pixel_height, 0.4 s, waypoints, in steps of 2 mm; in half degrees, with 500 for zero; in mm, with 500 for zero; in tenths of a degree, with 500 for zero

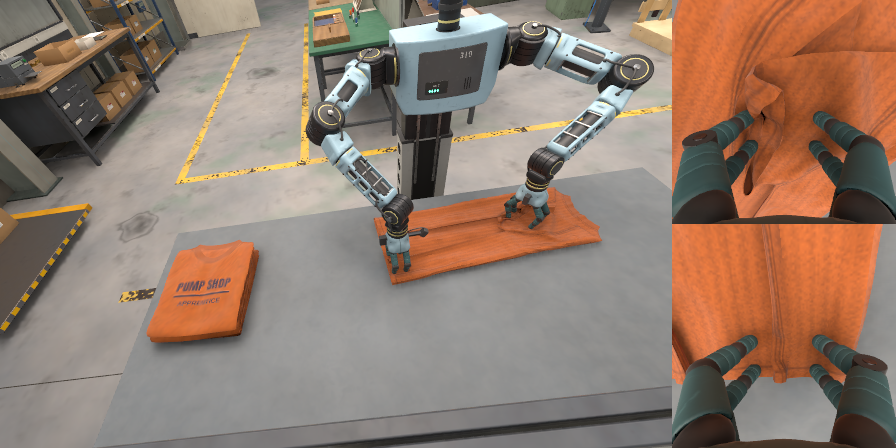R 87 817 613, 0 100 0, 11 0 -99, 56, tips 19 -35 131, 19 37 131, -19 37 131, -19 -35 131. L 523 815 747, 0 100 0, 66 0 -75, 60, tips 18 38 131, 19 -38 132, -19 -38 131, -19 37 131. Base. Camera 1635, -10 71 70, 99 13 0

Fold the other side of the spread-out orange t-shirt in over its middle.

R396258409500500500509t500497500i500506500m500506501r500497500 L521216409500500500520t500507500i500492499m500492500r500508500 B500500500
